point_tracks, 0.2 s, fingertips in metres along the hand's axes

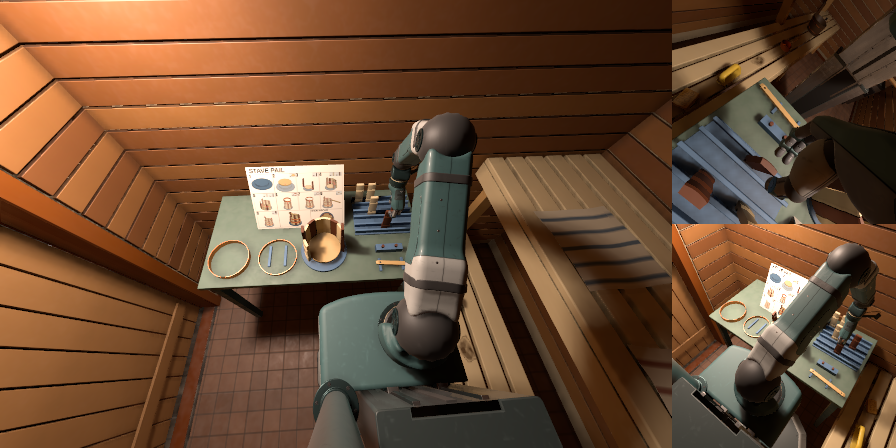R 235 -73 944, -8 19 98, 5 98 -19, 30, tips 15 24 124, 24 69 125, 7 69 125. Base. Head -4 58. Camera 1744, 0 -53 -85
0: (401.3, 197.1, 0.826)
1: (390.3, 200.0, 0.948)
2: (391.4, 211.4, 0.939)
3 thumb: (0.015, 0.024, 0.124)
4 index: (0.024, 0.069, 0.125)
5 middle: (0.007, 0.069, 0.125)
base: (0.000, 0.000, 0.000)
head: (-0.067, 1.011)

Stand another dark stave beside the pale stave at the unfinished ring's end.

0: (400.9, 198.4, 0.832)
1: (389.9, 201.0, 0.954)
2: (391.1, 212.4, 0.945)
3 thumb: (0.015, 0.025, 0.124)
5 middle: (0.007, 0.068, 0.125)
